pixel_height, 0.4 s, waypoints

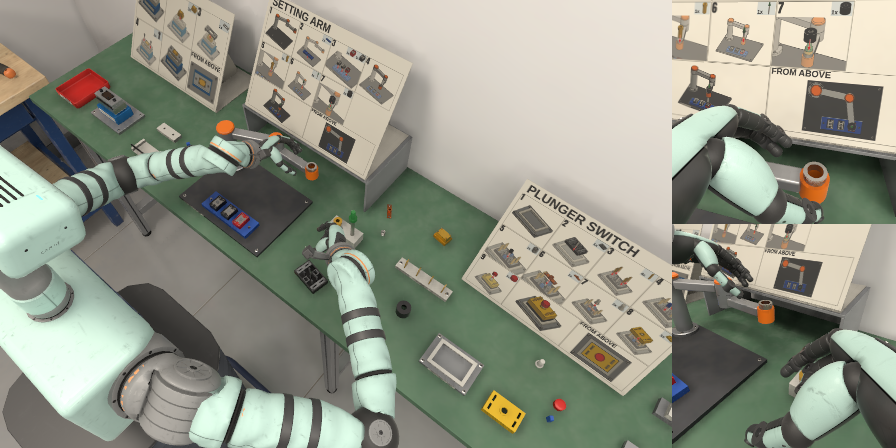R -53 944 553, -63 72 29, 42 0 91, 35, tips 13 7 105, 12 72 106, 5 36 62. L -105 913 761, 69 72 -6, -9 0 -100, 55, tips 13 -6 105, 20 -73 105, 5 -73 105. Base. Camera 1089, 0 85 53, 100 0 0

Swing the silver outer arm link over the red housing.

R313239145500500500499t500500500i500501500m500500499 L304164138500500500499t500501500i500500500m500500500 B500500500
